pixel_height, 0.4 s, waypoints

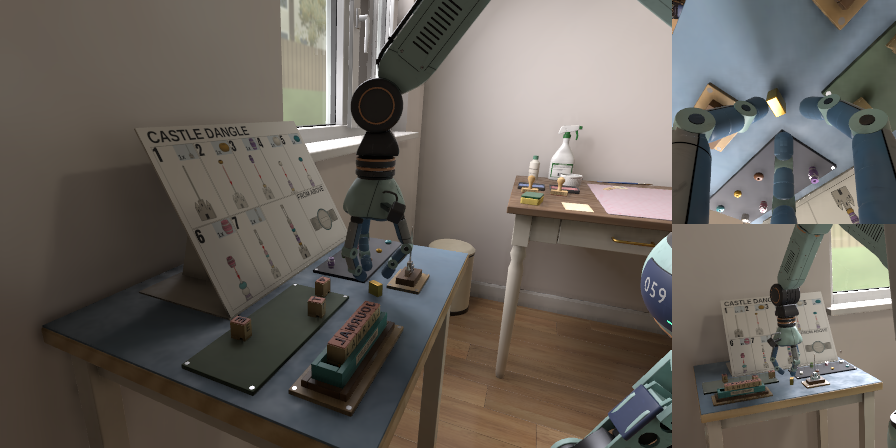R 61 248 590, 0 100 -1, -96 0 28, 31, tips 0 -24 146, 20 12 146, -20 12 146. Camera 296, 0 28 96, 100 -1 0

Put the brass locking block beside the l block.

R370281025500508500500t500500500i500500500m500500500
